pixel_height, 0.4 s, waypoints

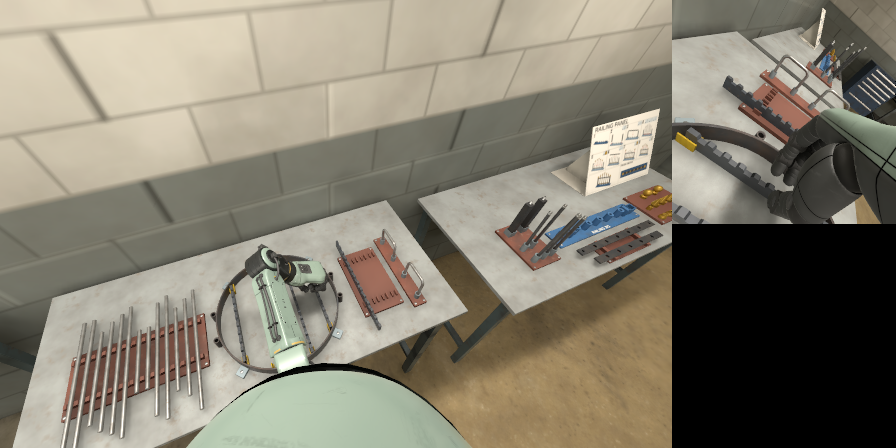R -84 865 482, 1 100 -1, 93 -1 37, 16, tips 19 38 148, 31 74 150, 8 73 150, -13 48 80. Head -3 49. Camera 957, 0 75 66, 100 0 0

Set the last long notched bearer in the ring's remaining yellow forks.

R353273076501500501501t500500500i500500499r500500500
